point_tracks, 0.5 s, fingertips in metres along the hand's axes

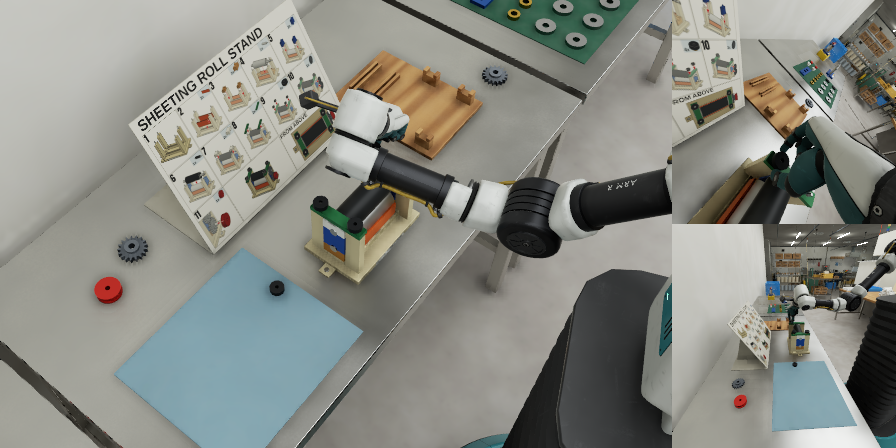R 70 -141 1419, 1 58 82, 41 -75 52, 16, tips 15 25 124, 16 69 125, 7 45 63, -10 43 56, -22 41 51. Base. Camera 1233, 0 -57 -82
0: (375.3, 100.4, 1.321)
1: (369.1, 153.5, 1.409)
2: (376.7, 139.7, 1.428)
3 thumb: (0.015, 0.025, 0.124)
4 index: (0.016, 0.069, 0.125)
5 middle: (0.007, 0.045, 0.063)
6 ring: (-0.010, 0.043, 0.056)
7 little: (-0.022, 0.041, 0.051)
base: (0.000, 0.000, 0.000)

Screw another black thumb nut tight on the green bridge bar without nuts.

0: (375.9, 100.1, 1.321)
1: (380.4, 152.1, 1.411)
2: (366.5, 140.5, 1.427)
3 thumb: (0.015, 0.024, 0.124)
4 index: (0.015, 0.070, 0.125)
5 middle: (0.007, 0.044, 0.072)
6 ring: (-0.010, 0.041, 0.064)
7 little: (-0.021, 0.039, 0.056)
